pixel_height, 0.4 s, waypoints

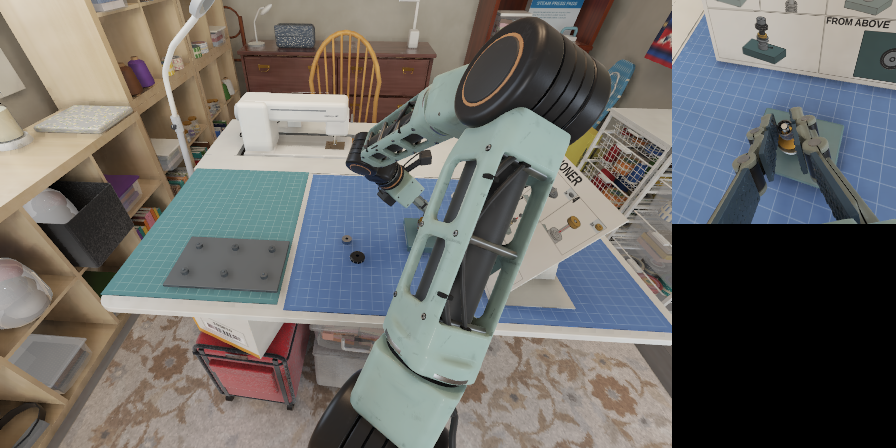R 235 501 630, 63 72 30, 43 0 -90, 16. Base. Camera 616, 0 66 75, 100 0 0

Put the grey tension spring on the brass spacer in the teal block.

R425210105500500500493 B500500500
